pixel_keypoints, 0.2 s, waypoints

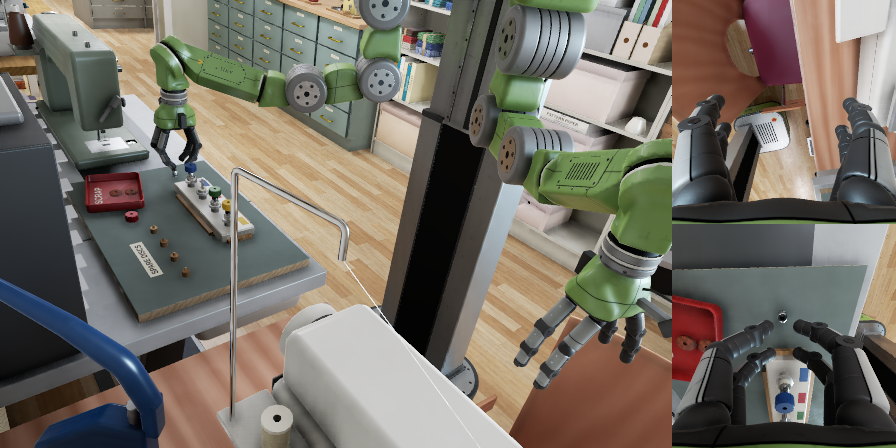R -397 -160 1238, -12 85 52, 79 -23 57, 21, tips 19 -18 146, 18 18 146, -18 18 146, -18 -18 147. L 312 172 643, -12 85 52, -92 11 -38, 126, tips 18 74 147, 18 -74 147, -18 -74 147, -18 74 147. Base. Camera 625, 12 -85 -52

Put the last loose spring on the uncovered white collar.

R339338502333408500350404503t500500500i500500500m500501500r500500500 L775587500 B500500500
